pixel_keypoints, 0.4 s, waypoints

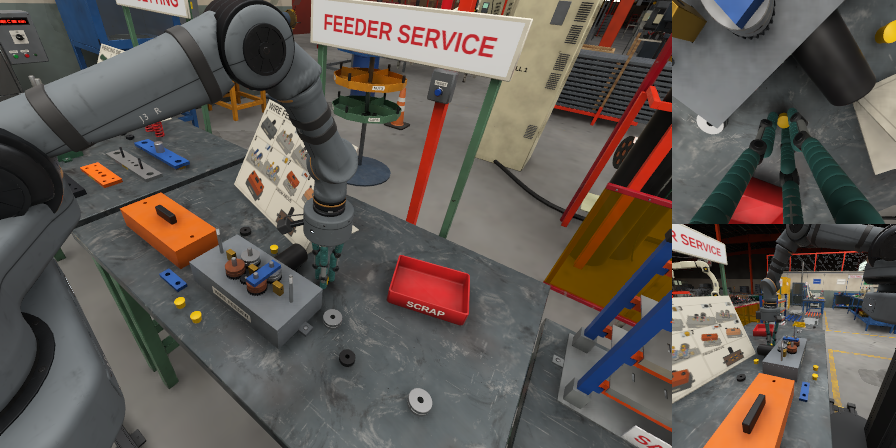R -27 125 747, -7 80 60, -79 -41 45, 19. Base. Camera 1385, 7 -80 -60

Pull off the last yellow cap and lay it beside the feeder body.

R490520500496587496479571504 B500500500
